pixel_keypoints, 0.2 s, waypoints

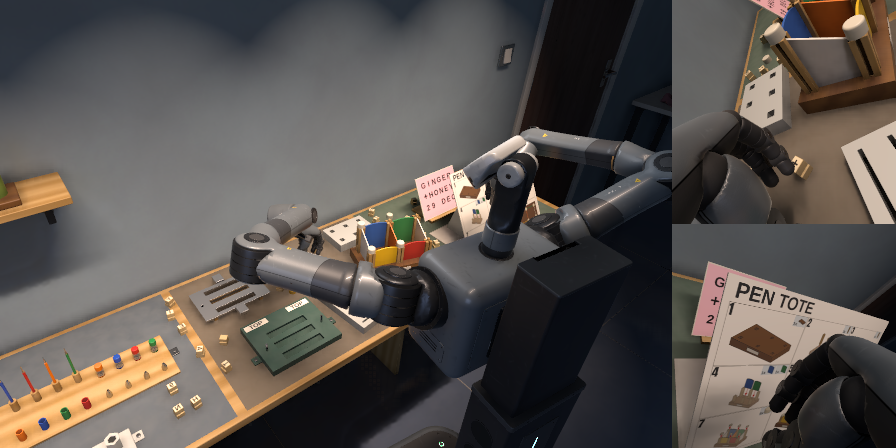R 490 -81 1483, -1 83 56, 11 -56 82, 15, tips 17 31 124, 25 63 125, 6 62 125, -13 41 66. L -81 97 1486, -2 82 57, -55 47 -69, 45, tips 17 -16 123, 26 -77 125, 6 -77 125, -13 -40 67. Base. Camera 1012, 2 -82 -57

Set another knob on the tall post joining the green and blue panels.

R662409500655466498653455503t500500500i500500500m500500500r500500500 L465507508459562507471545507t500500500i500500499m500500500r500500500 B500500500
